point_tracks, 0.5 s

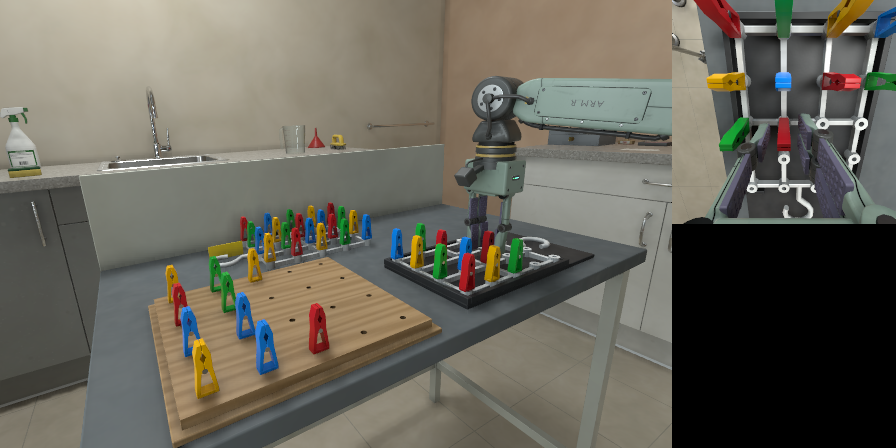R 277 32 657, 4 96 27, -50 -22 84, 34. Camera 281, -4 -96 -27
0: (492.6, 174.5, 0.624)
1: (500.4, 244.4, 0.634)
2: (474.8, 236.7, 0.679)

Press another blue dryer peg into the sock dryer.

0: (489.5, 152.7, 0.607)
1: (497.5, 224.8, 0.617)
2: (471.5, 218.2, 0.663)
